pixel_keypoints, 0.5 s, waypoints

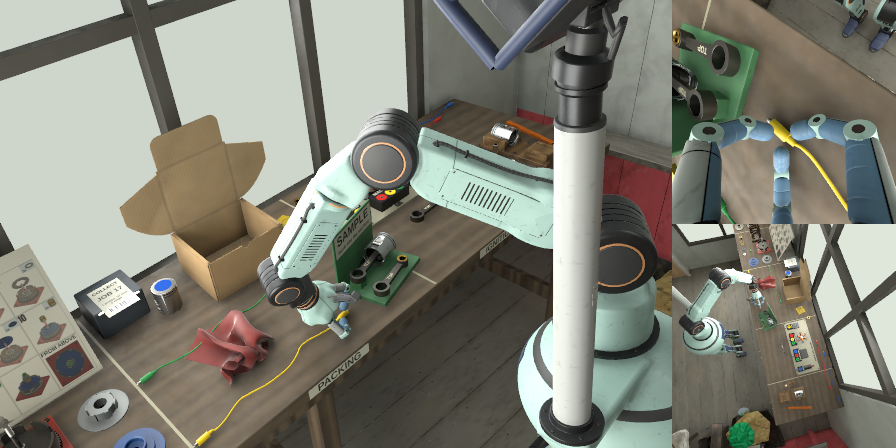R 9 205 1338, 45 40 80, -49 86 -15, 23, tips 0 -21 133, 18 6 131, -17 6 131. Base. Camera 947, -11 -81 -58

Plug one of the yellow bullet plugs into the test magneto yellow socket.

R478615500509627500502648501t500503500i494501502m506500502 B500500500
